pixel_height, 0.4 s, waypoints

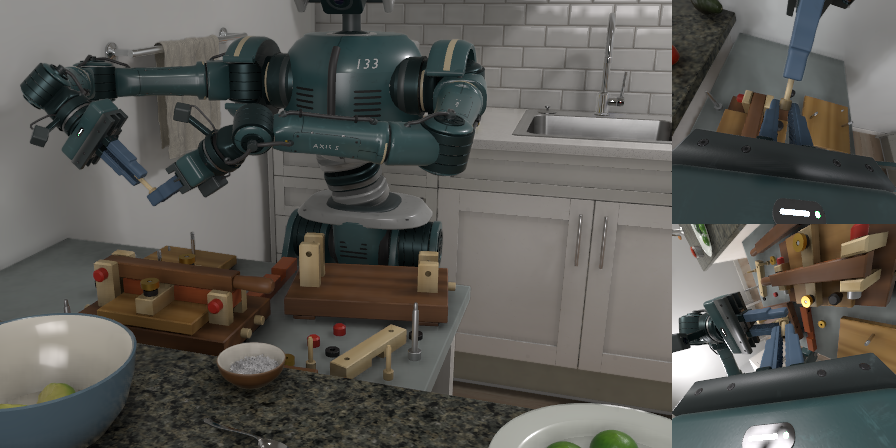R -328 299 1178, 71 65 -25, -62 76 21, 6. L -288 331 1164, -78 57 26, 32 0 95, 14. Base. Camera 543, 0 31 95, 100 1 0

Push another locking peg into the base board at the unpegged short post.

R135174244500499500522 L159194212500500500486 B500500500
